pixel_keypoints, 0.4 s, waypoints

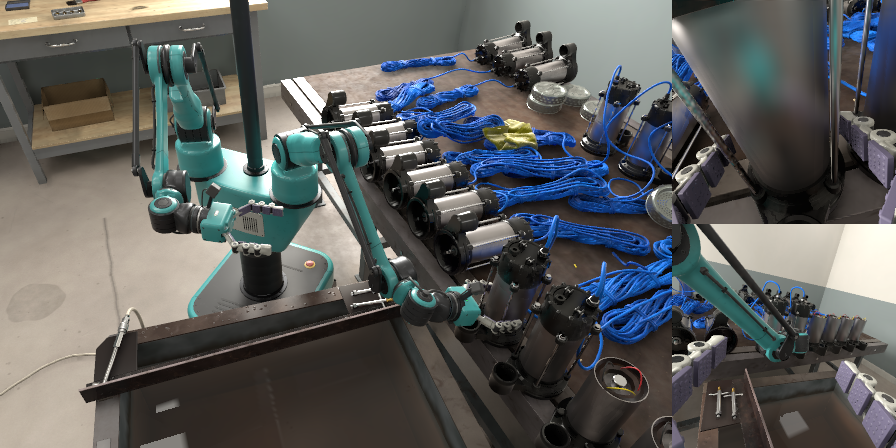R -131 14 1096, 99 13 -4, -12 66 -75, 116. L 411 199 1209, 89 5 45, 32 63 -71, 110. Camera 1031, 2 -75 -66

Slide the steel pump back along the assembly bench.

R388497500 L601614457656646458627583461
